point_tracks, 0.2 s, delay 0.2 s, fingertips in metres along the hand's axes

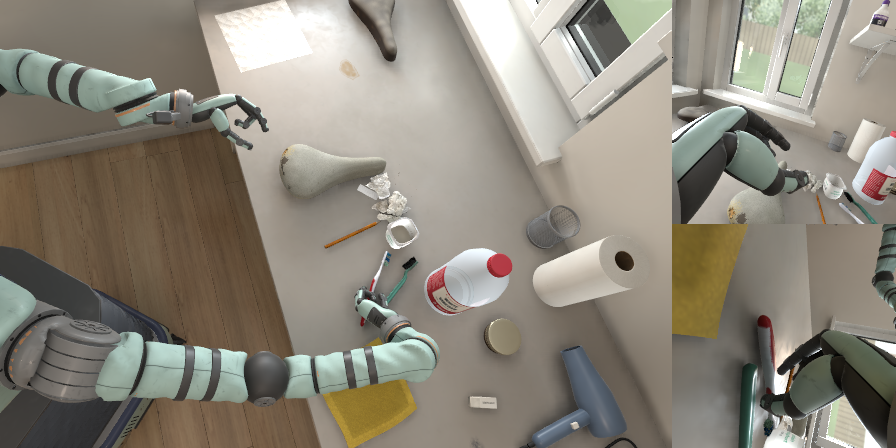R 83 158 987, 14 -39 91, -93 -37 -2, 17, tips 12 19 105, 13 60 105, 5 37 62. L -145 -160 784, 69 65 33, -63 76 -19, 18, tips 13 -18 105, 13 -60 105, 5 -36 62. Camera 975, 15 -34 -93
0: (367.7, 324.4, 0.878)
1: (378.9, 295.4, 0.987)
2: (363.9, 289.4, 0.986)
3 thumb: (0.012, 0.019, 0.105)
4 index: (0.013, 0.060, 0.105)
5 middle: (0.005, 0.037, 0.062)
10: (202.1, 84.1, 0.745)
11: (247.5, 141.9, 0.781)
12: (261.4, 126.8, 0.788)
13 thumb: (0.013, -0.018, 0.105)
14 index: (0.013, -0.060, 0.105)
15 middle: (0.005, -0.036, 0.062)

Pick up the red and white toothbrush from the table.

0: (367.4, 322.8, 0.887)
1: (378.7, 294.4, 0.996)
2: (363.9, 288.4, 0.996)
3 thumb: (0.012, 0.019, 0.104)
4 index: (0.012, 0.059, 0.105)
5 middle: (0.005, 0.037, 0.063)
10: (202.0, 84.3, 0.744)
11: (247.4, 142.0, 0.780)
12: (261.2, 127.0, 0.788)
13 thumb: (0.012, -0.018, 0.104)
15 middle: (0.005, -0.036, 0.063)
